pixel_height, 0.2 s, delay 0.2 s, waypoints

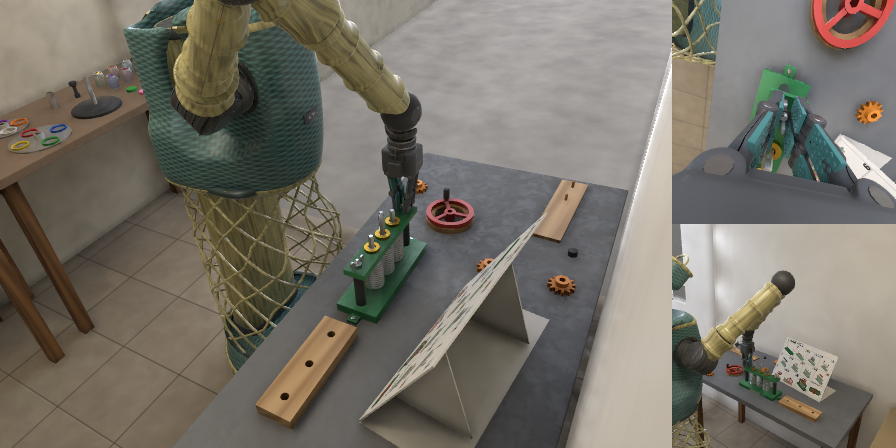R 91 711 1041, 0 100 0, 89 0 -46, 12. Base. Camera 862, -6 59 81, 100 10 0

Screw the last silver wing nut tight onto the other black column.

R403200153500501500536 B500500500
